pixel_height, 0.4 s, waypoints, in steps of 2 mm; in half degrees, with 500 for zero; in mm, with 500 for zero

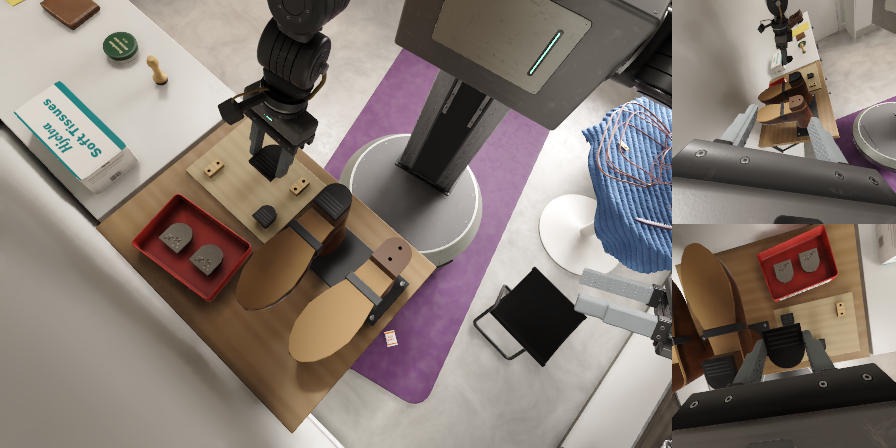R -70 644 341, -22 95 -23, -74 0 68, 50. L 335 492 97, -82 41 41, 57 63 52, 70. Camera 1686, 6 94 33, 100 -6 0

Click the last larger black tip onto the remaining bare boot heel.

R358204531500500500490 L590290597
